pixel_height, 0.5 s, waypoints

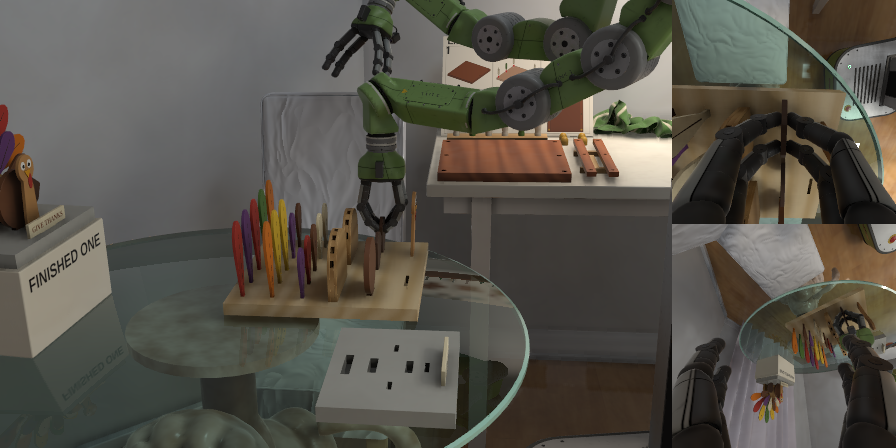R 33 321 1990, -38 83 -41, 73 0 -68, 126, tips 18 -74 147, 18 74 147, -18 74 147, -18 -74 147. L 73 577 1687, 0 100 -6, 99 0 -15, 1, tips 18 8 146, 18 -9 146, -18 -9 146, -18 8 146. Base. Camera 651, -1 32 95, 100 3 0

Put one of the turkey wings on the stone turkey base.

R355070331500500500500m500500500 L381196131501500500499t500487494i500518491m500519491r500481490 B500500500
